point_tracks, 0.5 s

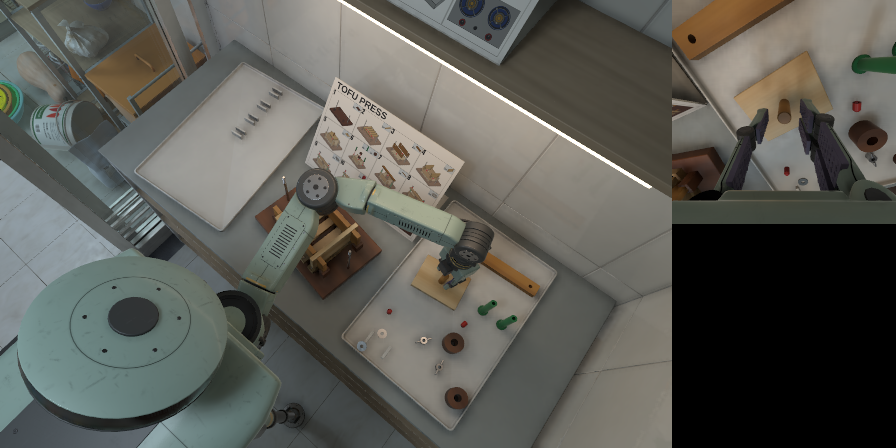R 297 135 1171, 0 39 92, 45 82 -35, 40. Base. Camera 1212, 1 -39 -92
0: (458.0, 259.5, 1.060)
1: (440.2, 263.9, 1.181)
2: (452.3, 283.2, 1.160)
base: (0.000, 0.000, 0.000)

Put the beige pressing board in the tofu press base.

0: (455.9, 261.7, 1.077)
1: (438.7, 265.9, 1.198)
2: (450.5, 284.9, 1.178)
